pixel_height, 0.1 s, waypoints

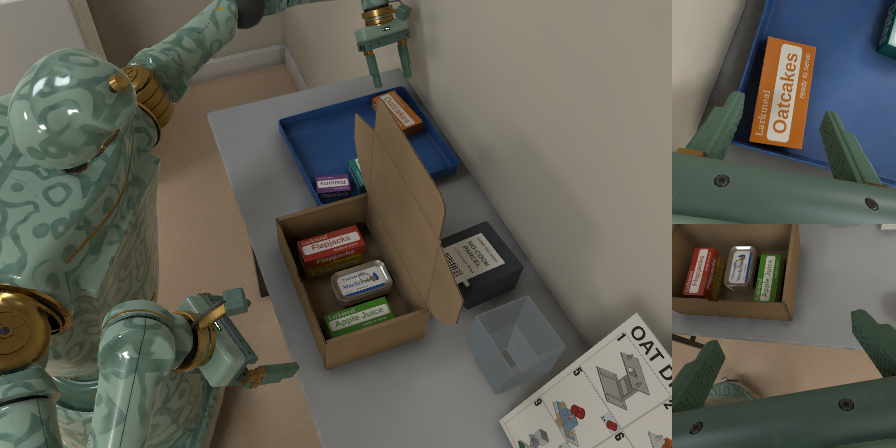R -97 760 402, 56 72 41, 60 0 -80, 110. L 129 905 1133, 26 81 -52, -89 -1 -46, 66. Base. Camera 1005, 0 79 62, 100 0 0

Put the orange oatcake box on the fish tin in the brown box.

R263336244 L391081090500498500503 B500500500
